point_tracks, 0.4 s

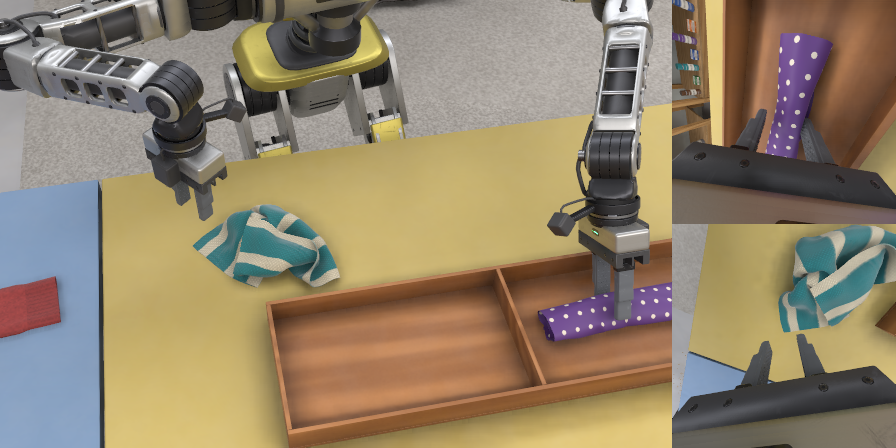R -204 -30 1190, 0 65 76, 77 48 -41, 36. L 382 108 1142, 10 95 31, -17 -29 94, 48. Base. Camera 973, 0 -65 -76
0: (181.3, 141.8, 1.099)
1: (179.5, 193.0, 1.202)
2: (206.8, 211.4, 1.179)
10: (611.5, 219.0, 1.105)
11: (599.8, 292.3, 1.174)
12: (623.5, 310.9, 1.110)
base: (0.000, 0.000, 0.000)

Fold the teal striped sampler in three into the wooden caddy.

0: (181.2, 141.9, 1.099)
1: (179.5, 193.2, 1.202)
2: (206.7, 211.5, 1.179)
10: (617.1, 204.1, 1.082)
11: (599.5, 271.9, 1.164)
12: (623.1, 295.8, 1.103)
